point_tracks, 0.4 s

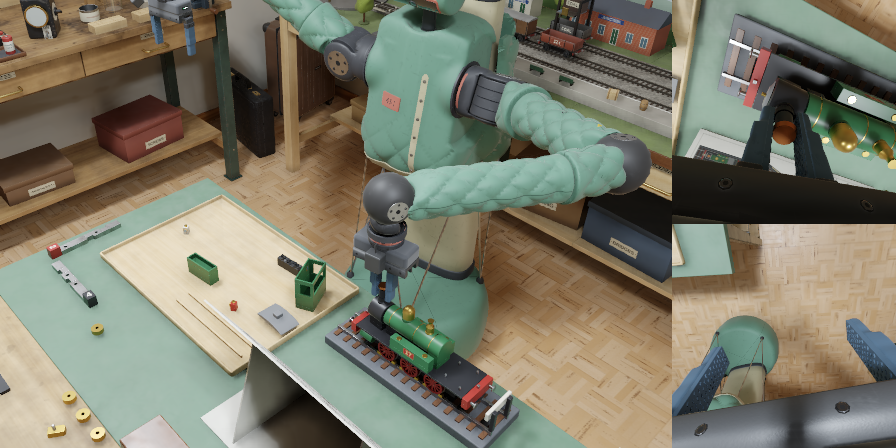R -411 -459 1810, 0 80 60, -79 -37 49, 110. L 87 124 1313, -1 80 60, 81 35 -47, 19. Base. Camera 1047, 1 -80 -60
0: (167.6, -3.4, 1.738)
1: (191.7, 49.6, 1.779)
2: (157.0, 37.2, 1.842)
10: (385.4, 239.0, 1.241)
11: (391.2, 294.5, 1.304)
12: (373.5, 286.1, 1.322)
base: (0.000, 0.000, 0.000)

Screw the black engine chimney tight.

0: (167.6, -3.3, 1.738)
1: (191.8, 49.7, 1.779)
2: (157.0, 37.2, 1.842)
10: (385.5, 239.6, 1.241)
11: (393.6, 295.9, 1.301)
12: (370.9, 285.1, 1.325)
